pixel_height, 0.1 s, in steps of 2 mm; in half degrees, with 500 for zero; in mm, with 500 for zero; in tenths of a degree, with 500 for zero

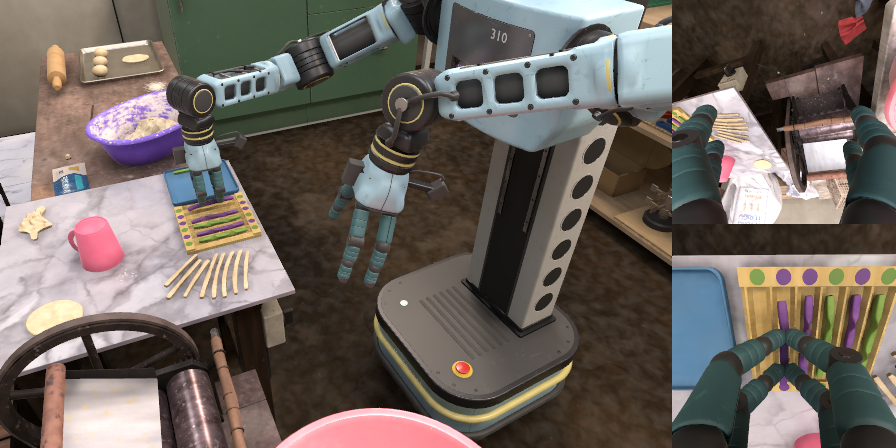R -269 611 896, 0 100 0, 40 0 -92, 0, tips 19 -6 132, 19 8 133, -19 7 133, -19 -7 133. L 19 458 556, -34 94 -3, 10 0 -100, 112, tips 19 66 131, 19 -66 131, -19 -66 131, -19 66 131. Base. Camera 1259, 0 61 79, 100 1 0

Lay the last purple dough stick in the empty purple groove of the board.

R210202316500500500501t500504498i500492497m500492497r500508497 L351241400500500500500 B500500500
